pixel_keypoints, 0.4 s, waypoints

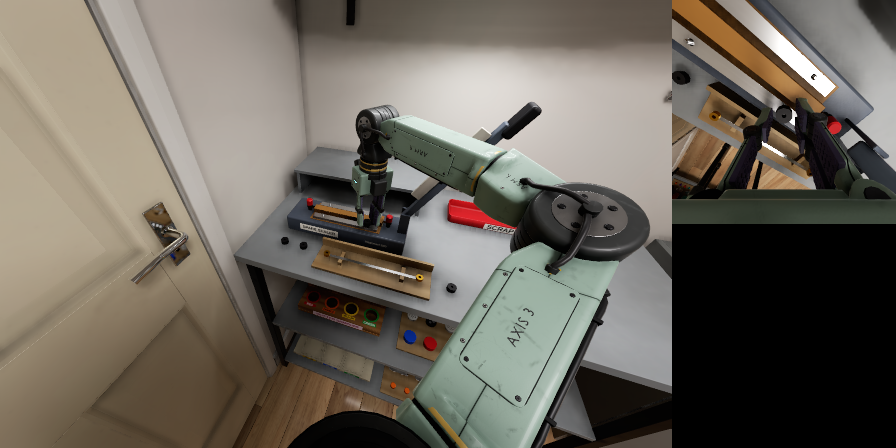R 85 -16 665, 0 77 64, 95 -20 25, 29. Base. Head 13 40. Camera 507, 0 -77 -64

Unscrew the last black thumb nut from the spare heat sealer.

R535432501523485527538495475
